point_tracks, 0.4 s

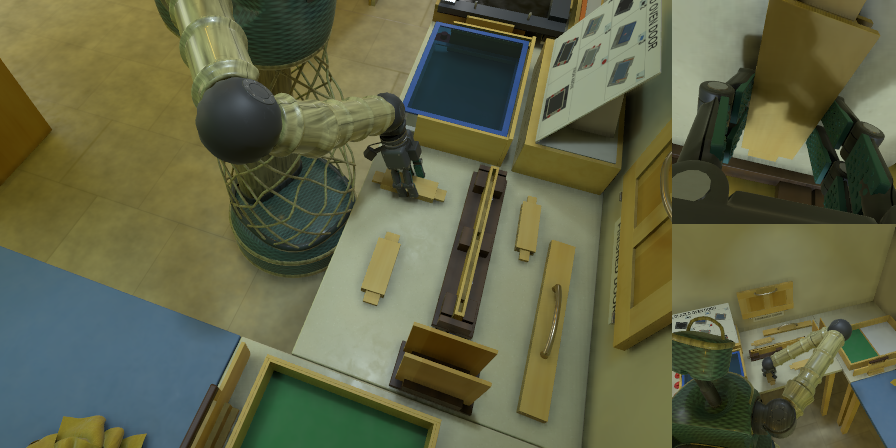R 192 -108 1215, 36 60 71, 35 -79 50, 54. Camera 1003, 0 -53 -85
0: (397.5, 147.4, 1.129)
1: (406.0, 192.0, 1.196)
2: (413.8, 170.3, 1.233)

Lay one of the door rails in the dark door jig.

0: (406.1, 137.8, 1.091)
1: (409.3, 181.5, 1.170)
2: (419.8, 162.4, 1.197)
